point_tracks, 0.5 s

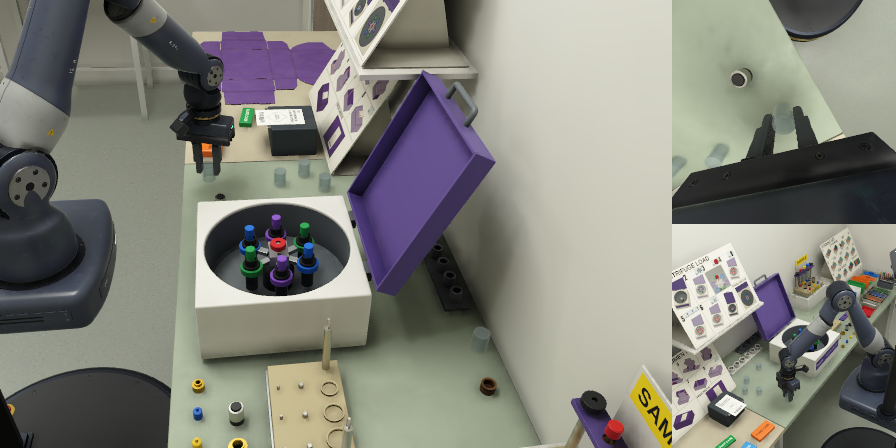R -275 -121 1332, -6 79 61, -99 -14 7, 27. Base. Camera 792, 6 -79 -61
0: (203.7, 116.9, 1.259)
1: (217.9, 168.1, 1.331)
2: (196.9, 165.3, 1.334)
base: (0.000, 0.000, 0.000)

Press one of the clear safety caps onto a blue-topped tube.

0: (224.7, 106.0, 1.142)
1: (236.6, 162.8, 1.213)
2: (218.5, 159.4, 1.219)
